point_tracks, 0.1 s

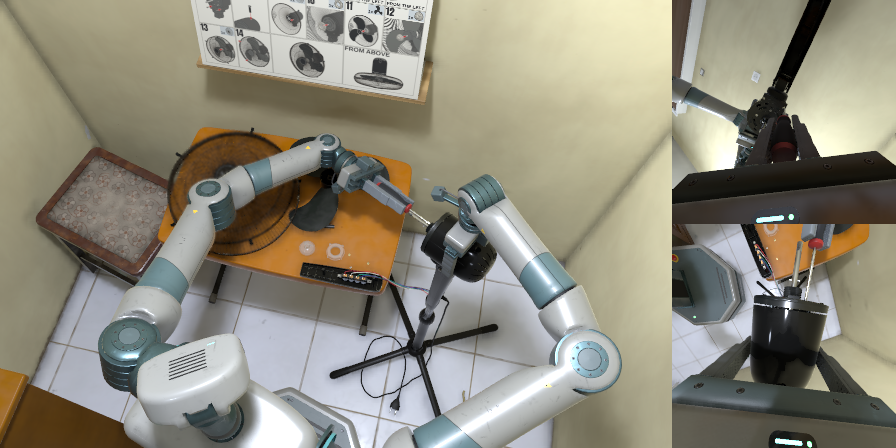R 287 65 1377, 6 44 89, 67 -68 29, 108. L 167 -45 1498, 74 57 -36, 60 -30 74, 30. Base. Camera 2259, -3 -44 -90
0: (470.1, 228.8, 1.270)
1: (445.0, 272.0, 1.359)
2: (479.8, 232.7, 1.396)
10: (365.9, 178.1, 1.542)
11: (408.3, 201.8, 1.517)
12: (397.9, 207.5, 1.480)
base: (0.000, 0.000, 0.000)

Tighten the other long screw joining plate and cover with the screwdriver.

0: (470.3, 228.2, 1.271)
1: (446.5, 269.8, 1.361)
2: (478.5, 233.5, 1.395)
10: (367.2, 179.4, 1.541)
11: (407.2, 202.8, 1.499)
12: (402.0, 208.7, 1.495)
